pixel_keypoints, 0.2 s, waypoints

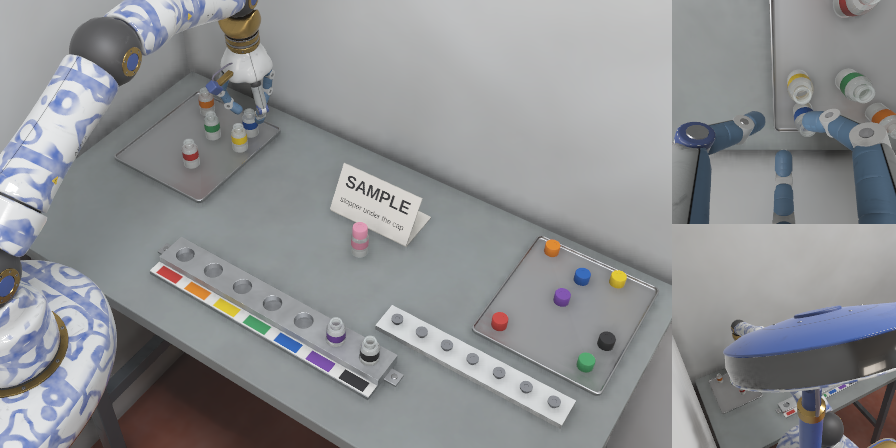R -155 -218 1648, 4 64 76, -44 -68 59, 41, tips 0 -28 146, 25 14 146, -25 14 146. Base. Camera 1134, 0 -69 -72

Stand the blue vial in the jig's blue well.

R405240517420330516407299517t500500500i500500500m500500500
